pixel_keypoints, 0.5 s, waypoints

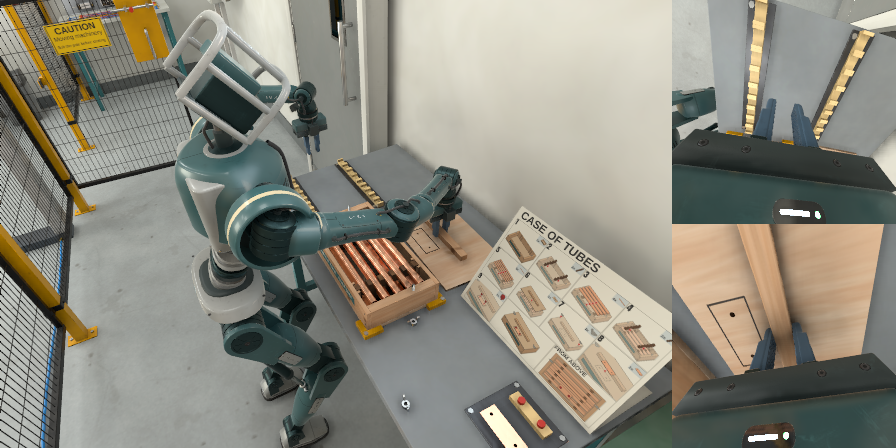R 337 23 1326, 8 76 65, 92 -30 24, 24. L -82 -266 1459, 8 74 67, 90 -34 26, 23. Base. Camera 941, -8 -75 -66

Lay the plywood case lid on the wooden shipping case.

R606455483598501485607497483 L472342500 B500500500
